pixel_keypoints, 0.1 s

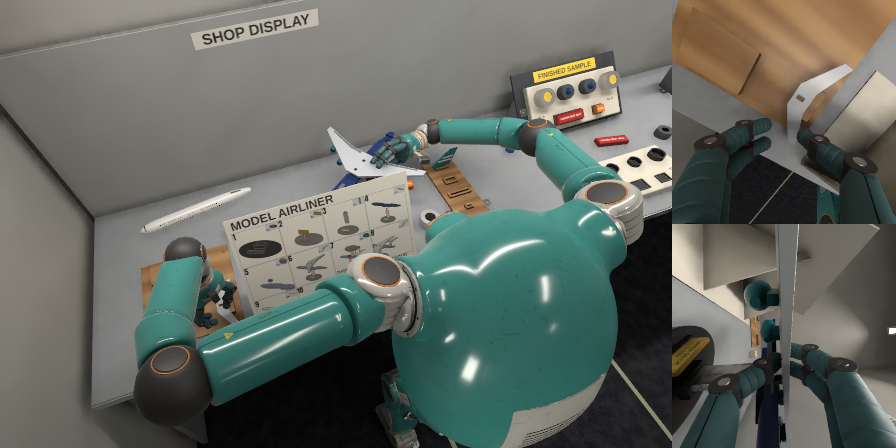R 114 -162 1114, -76 49 -44, 4 -63 -78, 0, tips 0 -8 145, 12 8 146, -12 8 146. L -272 201 935, 3 61 80, 66 -61 44, 27, tips 0 23 145, 12 -21 146, -12 -21 146. Base. Camera 930, -3 -60 -80

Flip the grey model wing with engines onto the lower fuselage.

R570386504540417504541409504t500532478i500471482m500472484 L367591500391616501373641498t500500500i500501500m500500500
